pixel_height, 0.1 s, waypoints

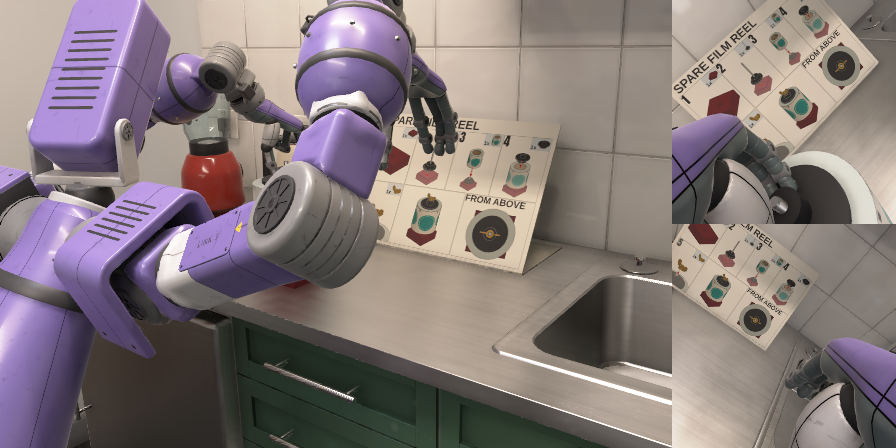R 88 174 889, 0 100 0, 64 0 77, 96, tips 15 -12 123, 21 106 124, 4 106 125, -13 107 122. L -104 272 1266, 0 100 0, -83 0 -55, 26, tips 13 -27 124, 23 -67 125, 7 -67 125, -10 -43 55. Base. Camera 482, -1 29 96, 100 4 0

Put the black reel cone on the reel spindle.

L285169210500500500504t500503500i500497500m500497500r500501501 B500500500
